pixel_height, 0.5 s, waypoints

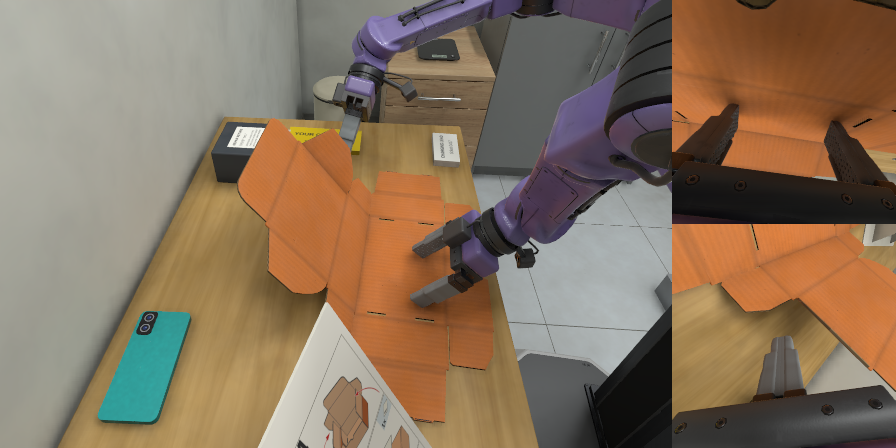R 15 466 696, -30 69 -66, -11 -71 -69, 0. L 141 545 463, -65 75 10, -15 0 -99, 93. Base. Camera 566, 0 69 73, 100 0 0

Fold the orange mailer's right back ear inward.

R349172029504484483500 L420276012500501498501 B500500500
